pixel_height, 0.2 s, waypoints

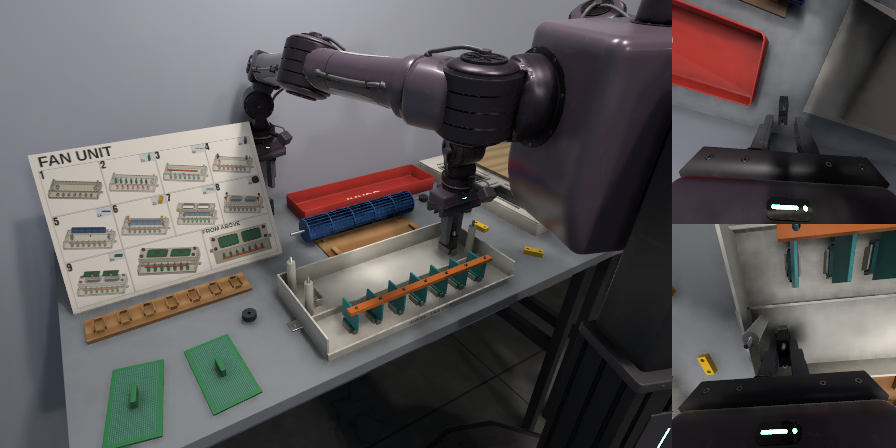R 255 530 850, 0 100 0, -86 0 -50, 15. L -176 494 1031, 0 100 0, -73 0 -68, 30. Base. Camera 569, 0 51 86, 100 -1 0

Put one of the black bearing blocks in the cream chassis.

R448237033500500500485 L264184075 B500500500
